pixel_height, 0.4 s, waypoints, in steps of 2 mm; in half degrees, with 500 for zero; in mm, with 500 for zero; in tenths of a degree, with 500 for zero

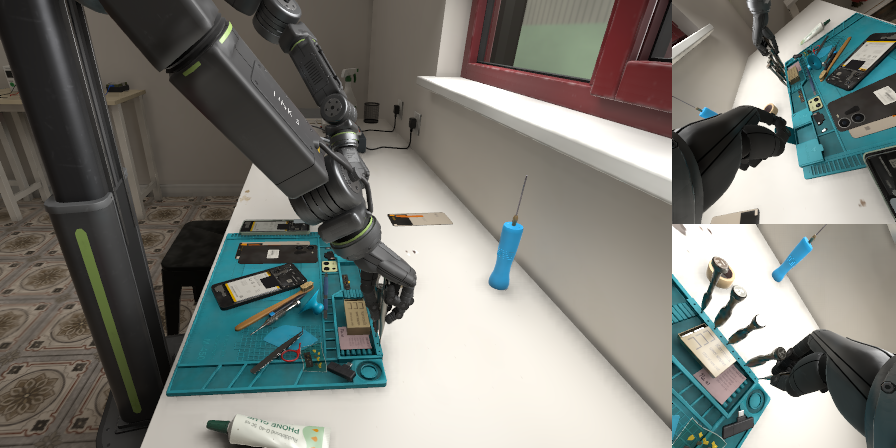R 71 347 413, -6 98 -17, 97 10 22, 1, tips 15 32 104, 20 43 106, 6 48 105, -8 35 51, -18 34 46. L 26 338 781, -6 100 -1, -38 -1 92, 0, tips 28 -65 79, 24 -89 104, 5 -33 54, -8 -32 49, -18 -31 46. Base. Camera 1180, 1 45 89, 100 -2 0

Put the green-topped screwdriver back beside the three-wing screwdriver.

R381315414500500500499t499505498i500499499m499497499r500500500l501500499 L343200421500500500500t500500500i500497498m500500500r500500500l500500500 B500500500
